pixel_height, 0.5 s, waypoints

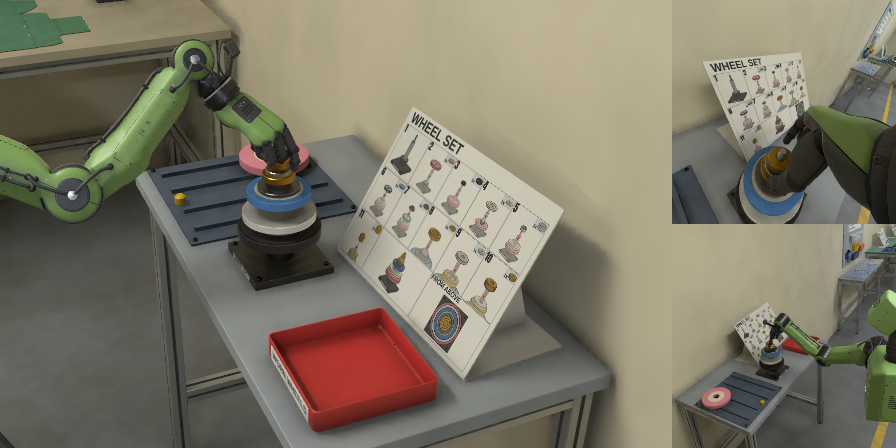R -89 726 1460, 24 93 29, 77 0 -63, 36, tips 15 12 124, 16 82 125, 6 43 74, -10 40 66. Base. Camera 930, 1 50 86, 100 -2 0

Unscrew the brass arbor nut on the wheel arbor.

R277159203500500500483t500512500i500487500m500501499r500500500 B500500500
